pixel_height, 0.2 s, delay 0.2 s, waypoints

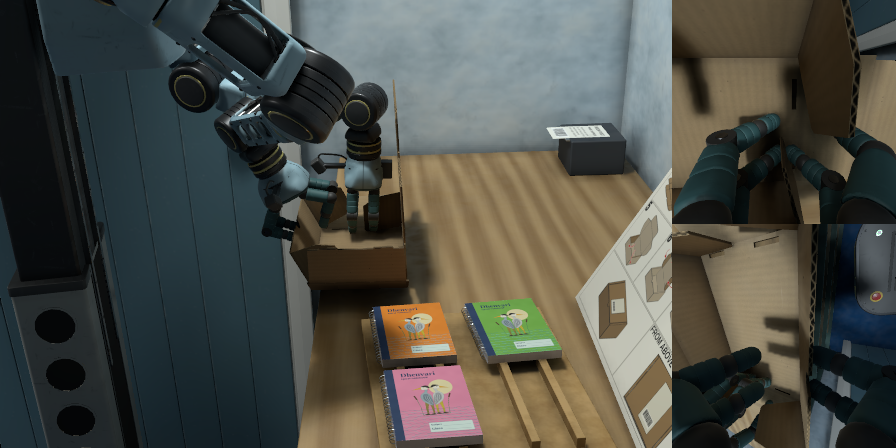R -64 562 1243, 46 88 6, -88 46 10, 37, tips 19 -26 111, 19 27 112, -19 29 113, -19 -26 111. L 18 592 1336, -4 100 7, 6 -7 100, 39, tips 19 44 131, 19 -11 131, -19 -5 130, -19 8 131. Base. Camera 610, -2 40 91, 100 5 0

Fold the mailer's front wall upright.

R331225058500501499499t500500501i500499500m500496495r500500501 L362227008500501502499i500500501m500514494r500483493 B500500500
